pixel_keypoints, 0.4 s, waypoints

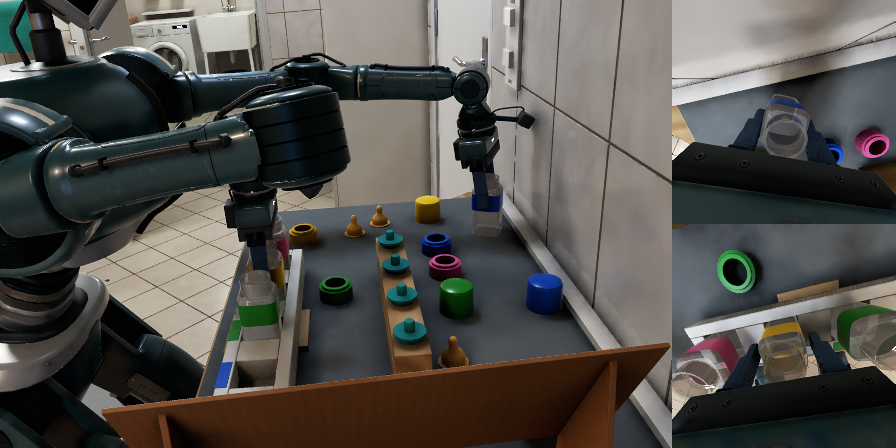R -105 69 919, 8 92 39, 2 39 -92, 67. L 283 -53 1149, 21 92 33, -42 39 -82, 51. Base. Camera 509, -8 -92 -39

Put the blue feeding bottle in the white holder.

R415400472429501474423536472 L633332465639437468646419466 B500500500
